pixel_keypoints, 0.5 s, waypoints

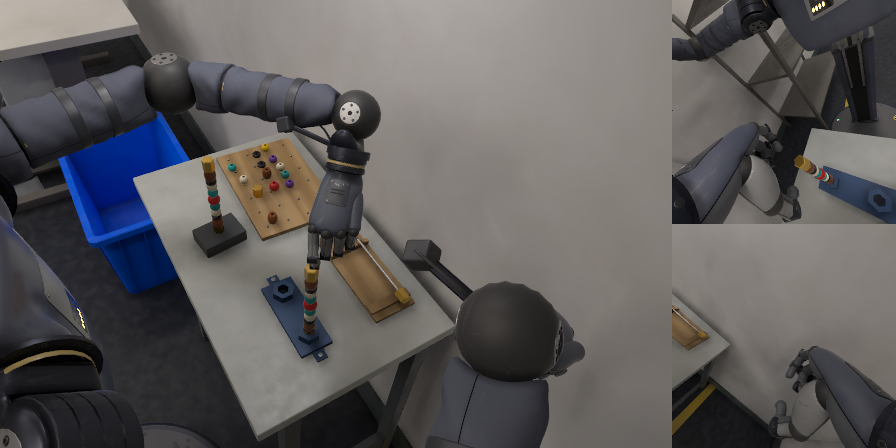R 185 155 565, -6 67 74, 78 -43 45, 21, tips 16 22 106, 17 73 107, 6 44 74, -10 40 66, -22 39 59. L -24 42 817, -9 68 73, 21 -70 68, 35, tips 16 -12 115, 16 -79 113, 6 -44 74, -10 -40 66, -21 -39 60. Base. Camera 895, 6 -67 -74

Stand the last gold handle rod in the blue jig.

R700616500651719502673691498t500501500i501500500m500500499r500500499l501499500 L511466573499534549505559562t501488491i500508495m500500500r500500500l501500500
